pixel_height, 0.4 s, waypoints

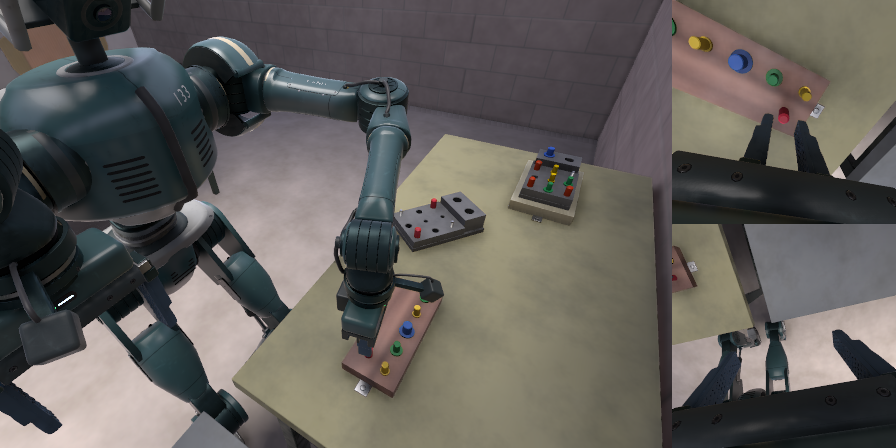R -229 306 174, 0 100 0, -54 0 -84, 110. L 29 512 318, 0 100 0, -35 0 -94, 27. Base. Camera 582, -3 64 77, 100 5 0

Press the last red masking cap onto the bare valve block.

R110360275 L367346043 B500500500
